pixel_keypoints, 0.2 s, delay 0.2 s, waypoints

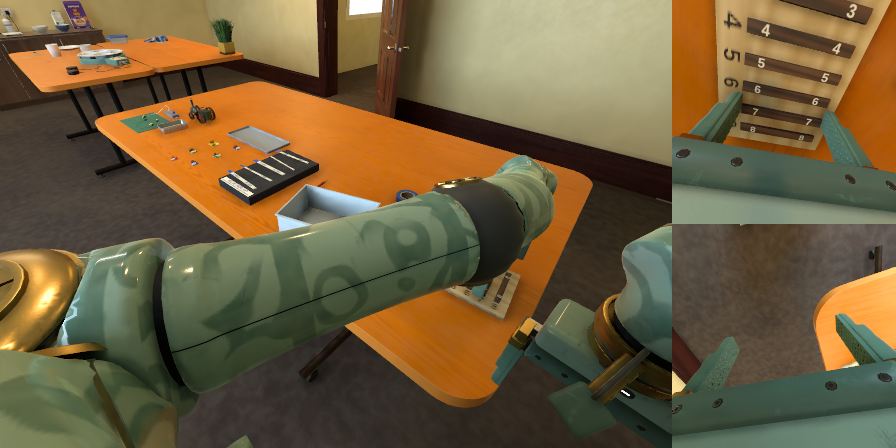R 224 192 298, 1 78 62, -66 -46 59, 110. L 305 103 606, 4 80 60, 62 -49 61, 89. Camera 1224, 0 -78 -63

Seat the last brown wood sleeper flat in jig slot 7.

R799696498805870502660713499 L670508495657554497641600503
